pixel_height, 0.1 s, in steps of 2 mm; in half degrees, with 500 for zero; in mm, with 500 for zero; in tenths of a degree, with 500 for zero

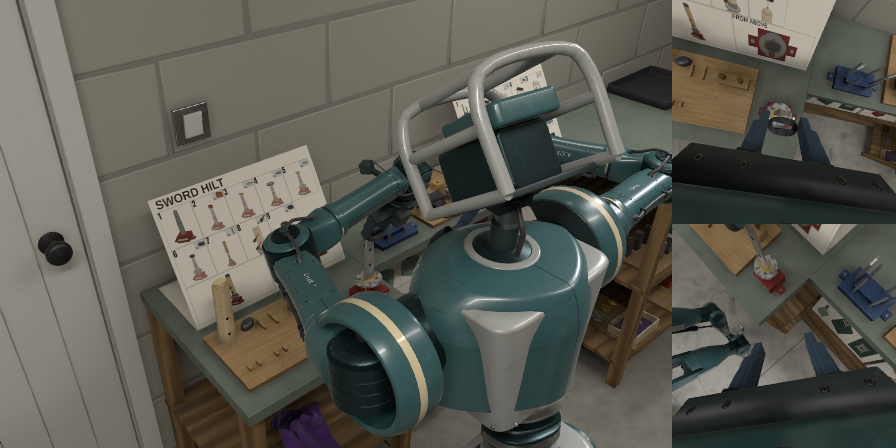R 259 783 1221, -47 88 -7, -15 0 99, 55. L 74 768 1157, -30 88 37, 78 0 63, 39. Base. Camera 1791, -1 55 84, 100 1 0

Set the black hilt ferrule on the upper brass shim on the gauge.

R455217504 L369226510500500500490 B500500500
